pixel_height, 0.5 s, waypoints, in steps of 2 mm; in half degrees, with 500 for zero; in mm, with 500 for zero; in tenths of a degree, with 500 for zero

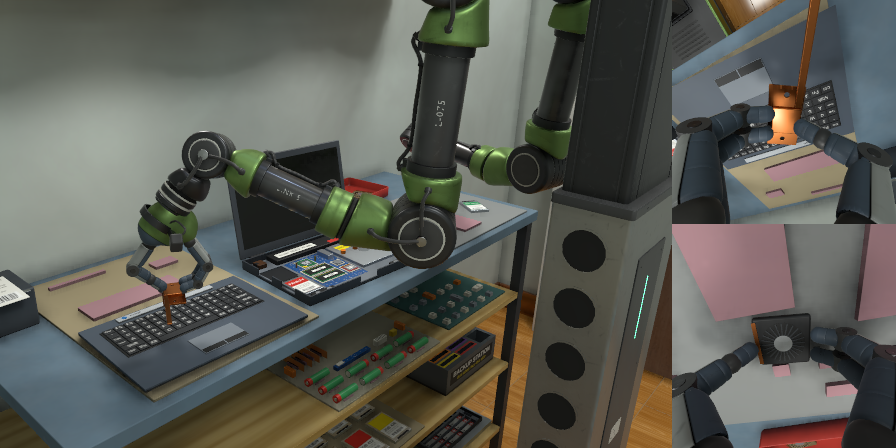R 262 572 1571, 0 100 0, -73 0 -68, 52, tips 0 -35 133, 12 34 134, -12 34 134. L -257 477 927, 0 100 0, -95 0 -30, 19, tips 0 18 129, 12 -17 131, -12 -17 131. Base. Camera 1441, 1 36 93, 100 -2 0

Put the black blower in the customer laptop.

R430216431500500500479t500506497i500498498m500499498 L172290482500500500485t500493497i500506497m500505498 B500500500
